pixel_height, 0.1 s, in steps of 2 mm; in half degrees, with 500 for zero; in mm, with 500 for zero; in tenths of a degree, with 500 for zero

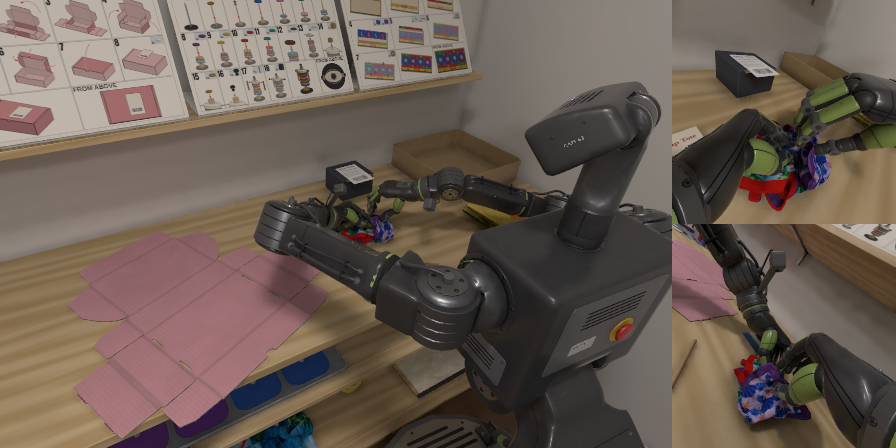R 132 645 983, -38 91 15, -84 -41 35, 20, tips 15 29 124, 21 64 125, 4 64 125, -13 65 122, -28 67 109. L 111 688 997, 82 57 2, 3 0 -100, 0, tips 16 -41 123, 24 -52 126, 6 -49 123, -9 -37 59, -21 -38 54. Base. Camera 1466, 1 57 82, 100 -2 0

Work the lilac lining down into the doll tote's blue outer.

R377213411500500500504t500497500i500503500m500503500r500503500l500503500 L368224389500500500501t506461476i493522488m499517489r500500500l501500500
